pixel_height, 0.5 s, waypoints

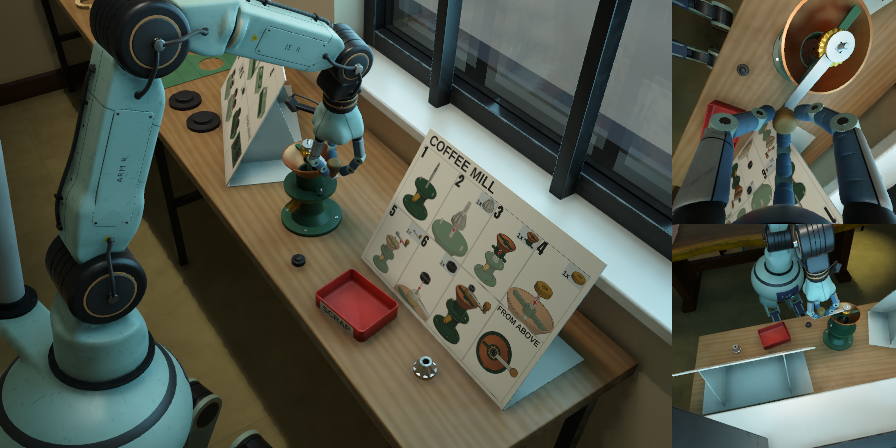R -8 786 1028, -7 99 12, 79 -2 61, 25, tips 0 -21 147, 19 11 146, -17 9 147. Camera 988, 0 67 74, 100 1 0

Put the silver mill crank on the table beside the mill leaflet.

R333161209493500496481t500514494i484491492m514493491
